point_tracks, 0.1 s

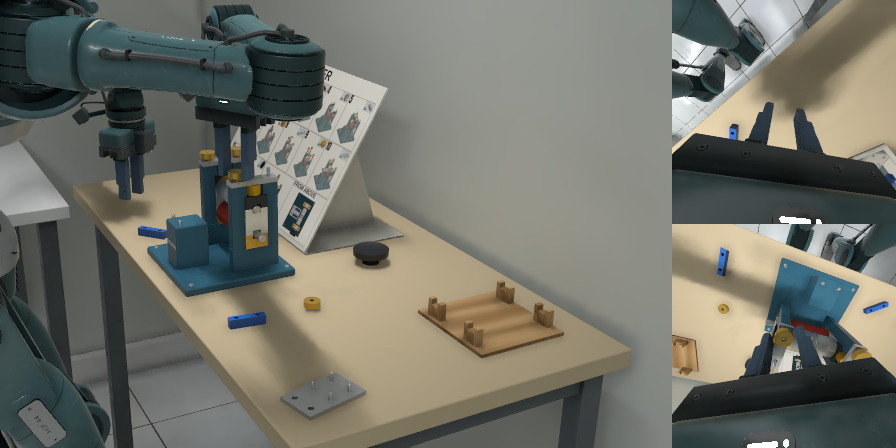R -148 -81 1345, -1 94 35, -85 -19 49, 32. L -371 -62 1645, -2 94 35, 38 -32 87, 30. Base. Camera 576, 1 -94 -35
0: (233.2, 88.5, 1.303)
1: (249.4, 171.4, 1.332)
2: (221.4, 165.6, 1.358)
10: (126.1, 124.3, 1.603)
11: (138.1, 184.9, 1.667)
12: (122.4, 192.8, 1.623)
base: (0.000, 0.000, 0.000)

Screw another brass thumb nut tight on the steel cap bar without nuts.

0: (233.0, 88.1, 1.303)
1: (245.6, 169.2, 1.341)
2: (224.8, 167.2, 1.349)
10: (126.1, 124.2, 1.603)
11: (138.1, 184.8, 1.667)
12: (122.4, 192.6, 1.624)
